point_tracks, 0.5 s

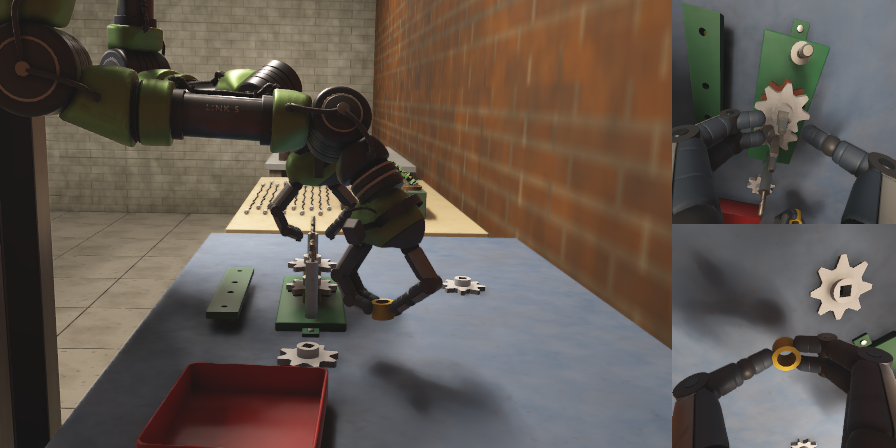R 58 109 827, -2 98 19, -87 -11 48, 18, tips 0 -17 128, 12 17 130, -12 18 130. L -35 24 1066, -3 98 19, 99 0 17, 35, tips 0 27 129, 12 -26 131, -12 -26 131. Base. Camera 320, 2 -98 -18
0: (386.6, 215.6, 0.804)
1: (397.0, 315.5, 0.818)
2: (368.9, 310.0, 0.836)
3: (0.000, -0.017, 0.128)
4: (0.012, 0.017, 0.130)
5: (-0.012, 0.018, 0.130)
10: (314.5, 161.7, 1.043)
11: (330.2, 238.1, 1.070)
12: (295.2, 238.3, 1.061)
13: (0.000, 0.027, 0.129)
14: (0.012, -0.026, 0.131)
15: (-0.012, -0.026, 0.131)
base: (0.000, 0.000, 0.000)

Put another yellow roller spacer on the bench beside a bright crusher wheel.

0: (386.2, 262.1, 0.812)
1: (390.5, 359.4, 0.828)
2: (374.2, 355.0, 0.840)
3: (0.000, -0.010, 0.124)
4: (0.012, 0.011, 0.127)
5: (-0.012, 0.009, 0.126)
10: (313.3, 185.0, 1.050)
11: (329.3, 260.4, 1.076)
12: (294.4, 260.9, 1.067)
